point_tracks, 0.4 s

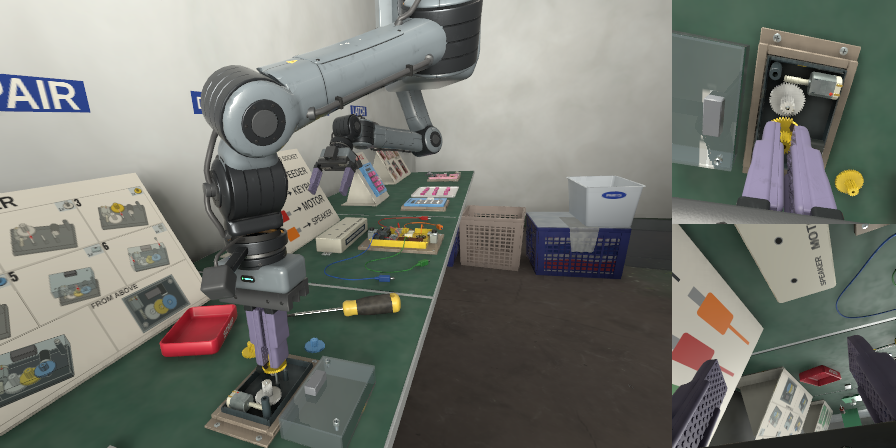R -23 -97 1001, -27 92 -30, 84 7 -53, 94. L -79 157 440, 8 97 25, -92 -3 39, 9. Base. Camera 320, -7 -96 -25
0: (338.1, 151.9, 1.037)
1: (310.4, 188.1, 1.032)
2: (344.2, 189.0, 0.971)
10: (258.5, 259.2, 0.410)
11: (261.3, 348.8, 0.446)
12: (281.1, 352.8, 0.434)
base: (0.000, 0.000, 0.000)

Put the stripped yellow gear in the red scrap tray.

10: (233.7, 236.4, 0.440)
11: (241.1, 322.5, 0.474)
12: (253.6, 324.6, 0.466)
